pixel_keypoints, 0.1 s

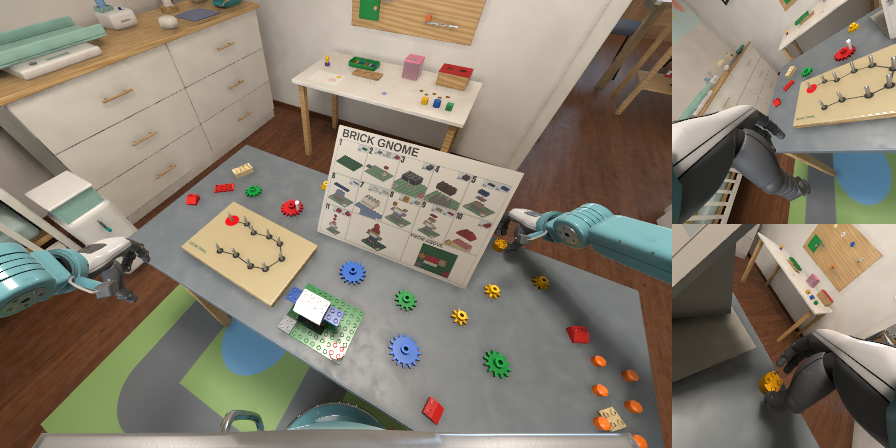R 456 43 720, 0 62 78, 6 -78 62, 40, tips 15 19 124, 24 74 125, 6 74 125. L -398 105 537, -1 62 78, 15 78 -61, 49, tips 15 -3 124, 16 -90 125, 6 -43 74. Base. Head 0 52. Camera 630, 0 -62 -78

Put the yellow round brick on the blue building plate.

R688485523666539524660516516t500500500i500499500m500500500 L262526501296602497308552504i500500500m500500500 B500500500
